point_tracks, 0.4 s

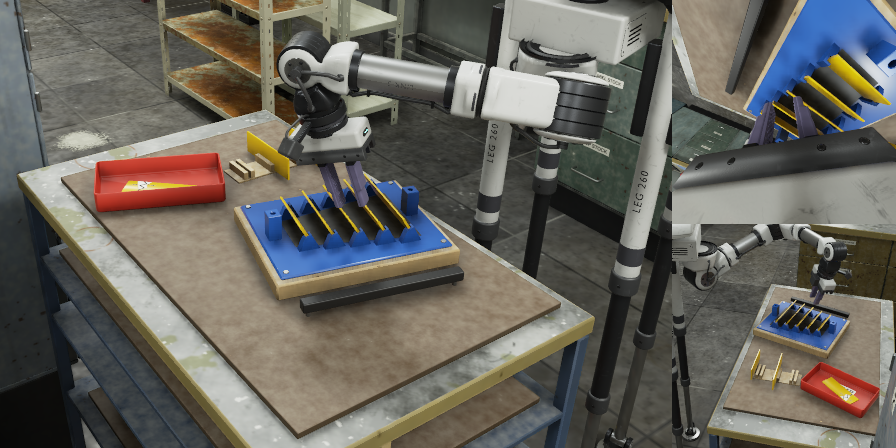R 21 -40 1267, 28 82 49, -89 4 45, 27. Base. Camera 750, 2 -86 -52
0: (326.1, 126.0, 1.208)
1: (363.7, 195.7, 1.257)
2: (335.2, 197.3, 1.278)
base: (0.000, 0.000, 0.000)

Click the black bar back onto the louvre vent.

0: (354.2, 132.8, 1.184)
1: (382.6, 210.1, 1.226)
2: (354.9, 204.1, 1.258)
